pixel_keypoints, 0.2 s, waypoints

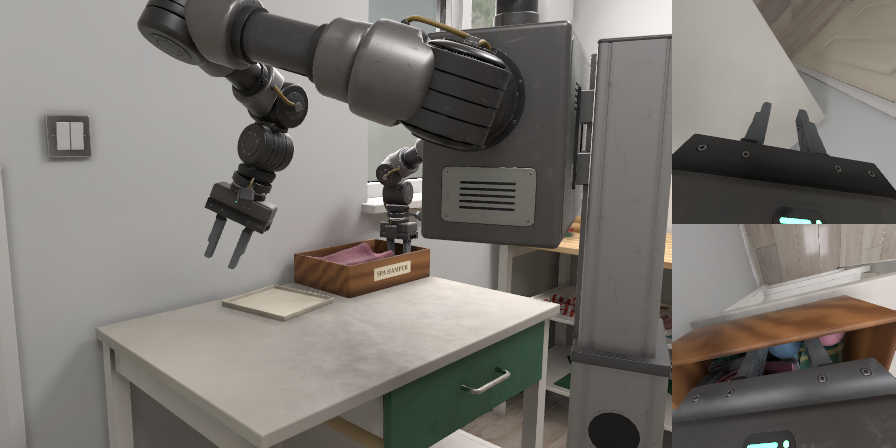R 191 114 1707, 3 99 13, 69 7 -72, 47. L -202 57 1001, -40 90 20, -91 -42 7, 36. Base. Camera 410, 0 -99 -15

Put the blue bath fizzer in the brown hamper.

R562498500555554498569558502 L411455500 B500500500
